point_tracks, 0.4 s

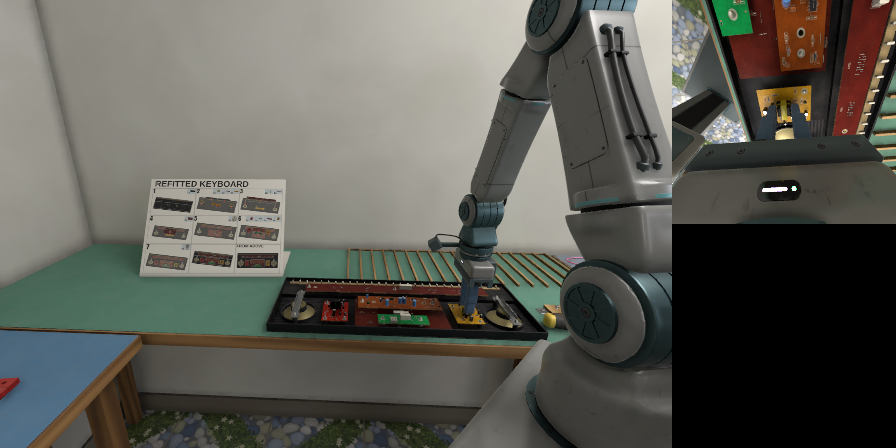R 301 184 747, 0 95 31, 5 -31 95, 20. Base. Camera 445, 1 -95 -30
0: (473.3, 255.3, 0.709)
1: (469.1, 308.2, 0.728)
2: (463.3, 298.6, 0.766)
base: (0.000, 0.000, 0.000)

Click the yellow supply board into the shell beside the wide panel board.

0: (472.2, 263.2, 0.715)
1: (466.6, 312.8, 0.744)
2: (463.7, 307.9, 0.763)
